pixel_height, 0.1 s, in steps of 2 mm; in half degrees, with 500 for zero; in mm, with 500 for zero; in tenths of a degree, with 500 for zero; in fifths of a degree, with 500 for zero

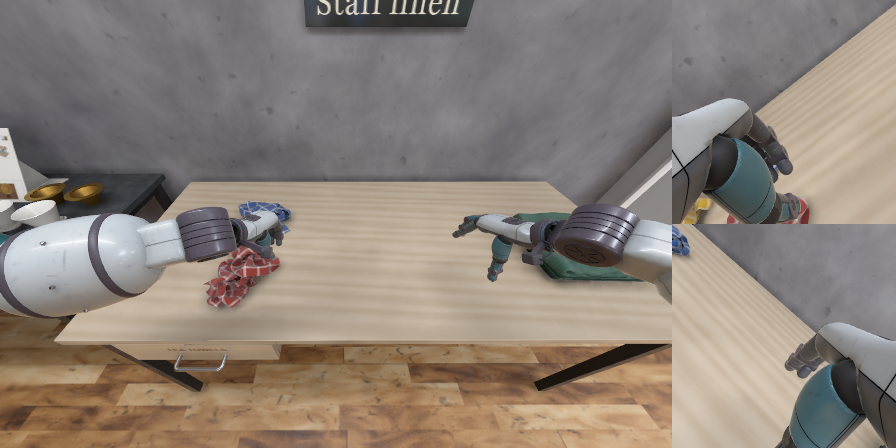R 384 478 398, -2 99 13, -26 -13 96, 119, tips 22 -14 152, 30 129 154, 6 130 155. L -178 481 419, 3 99 16, -17 16 -97, 24, tips 21 -36 154, 30 -80 154, 6 -81 154. Base. Head 0 43. Camera 1451, 0 68 73, 100 0 0

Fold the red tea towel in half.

R474251486t500500500i500501500m500500500 L272246485500500500499t500500500i500500500m500500500 B498527501 E500500
